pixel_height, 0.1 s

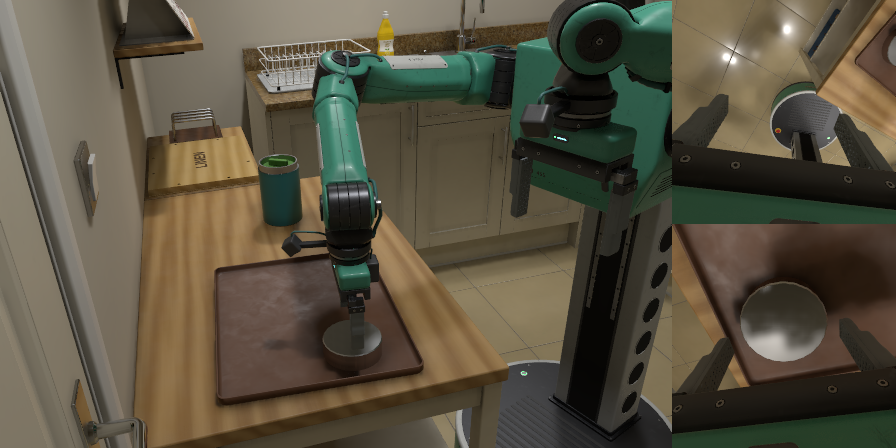R 1 591 816, -1 100 0, -14 0 99, 110. L 244 315 605, 0 100 0, -57 0 82, 110. Base. Camera 661, -2 45 89, 100 4 0

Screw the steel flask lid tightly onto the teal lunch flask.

R351329048501500499500 L561222346500500500500 B500500500
